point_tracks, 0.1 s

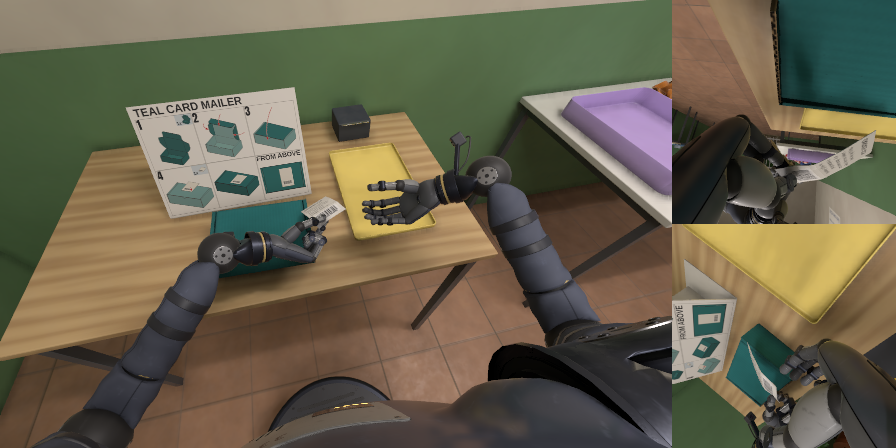R 76 -58 584, -100 -1 -4, -4 41 91, 63, tips 15 10 124, 21 88 126, 4 88 125, -13 88 122, -27 87 110. L -29 -4 605, 68 -67 30, -51 -73 -46, 0, tips 14 -41 124, 17 -50 125, 6 -45 62, -10 -43 56, -22 -42 50. Base. Head -15 54. Camera 1413, 0 -59 -80
0: (425.0, 196.7, 0.589)
1: (373.2, 185.6, 0.546)
2: (367.2, 205.0, 0.622)
3: (0.015, 0.010, 0.124)
4: (0.021, 0.088, 0.126)
5: (0.004, 0.088, 0.125)
6: (-0.013, 0.088, 0.122)
7: (-0.027, 0.087, 0.110)
10: (282.0, 259.1, 0.569)
11: (319.4, 217.8, 0.600)
12: (324.2, 224.3, 0.609)
13: (0.014, -0.041, 0.124)
14: (0.017, -0.050, 0.125)
15: (0.006, -0.045, 0.062)
16: (-0.010, -0.043, 0.056)
17: (-0.022, -0.042, 0.050)
base: (0.000, 0.000, 0.000)
head: (-0.254, 0.936)

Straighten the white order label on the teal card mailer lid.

0: (414.6, 189.2, 0.603)
1: (364.7, 189.7, 0.560)
2: (359.7, 200.1, 0.619)
3: (0.015, 0.023, 0.124)
4: (0.021, 0.077, 0.126)
5: (0.004, 0.076, 0.125)
6: (-0.013, 0.076, 0.122)
7: (-0.028, 0.079, 0.109)
10: (259.7, 249.8, 0.567)
11: (303.9, 214.5, 0.599)
12: (307.8, 221.7, 0.608)
13: (0.019, -0.054, 0.119)
14: (0.019, -0.039, 0.120)
